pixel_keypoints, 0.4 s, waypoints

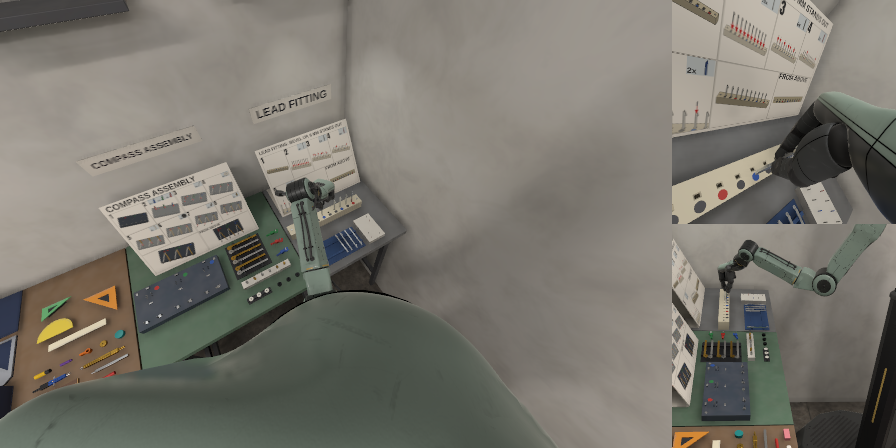R -57 -79 966, 8 52 85, 37 -81 46, 0, tips 20 47 149, 22 66 150, 8 54 76, -13 52 67. Base. Head 14 56. Camera 1689, 0 -56 -83

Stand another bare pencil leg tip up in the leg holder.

R484433516486467510492461510t502511497i502490497m500499501r500500500 B500500500 E499500
